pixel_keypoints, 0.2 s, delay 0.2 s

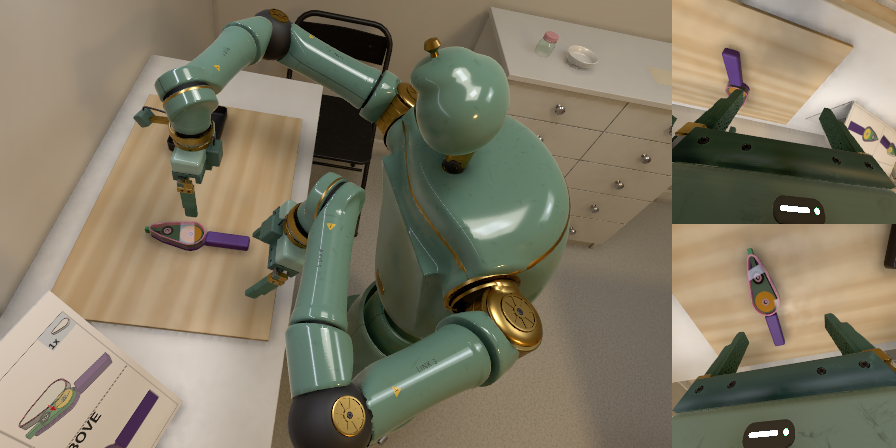R -256 -70 822, -16 59 79, 6 -80 60, 107. L -136 65 762, -65 45 61, 1 81 -59, 107. Base. Camera 791, 16 -59 -79

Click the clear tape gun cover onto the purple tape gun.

R360359495358472495374394498 L462526458420629461425526469 B500500500
